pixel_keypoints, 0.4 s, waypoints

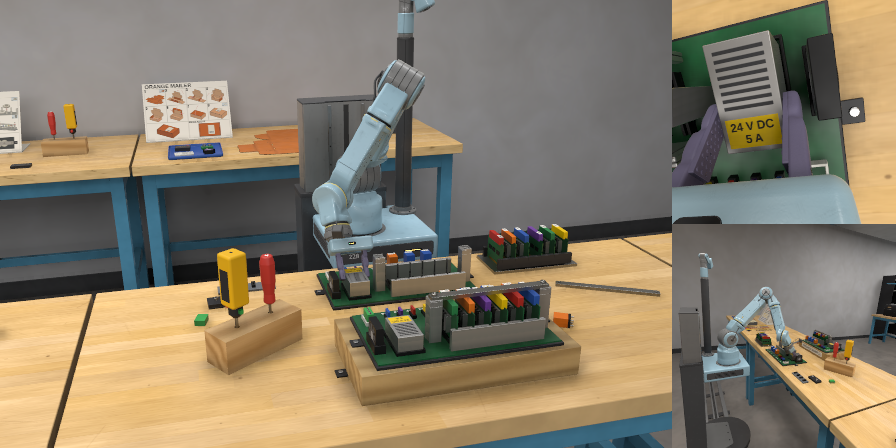R 20 121 1569, 15 95 -26, -98 9 -20, 47. Base. Camera 686, -2 -94 -33

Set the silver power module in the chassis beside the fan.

R500508502519578502496582503
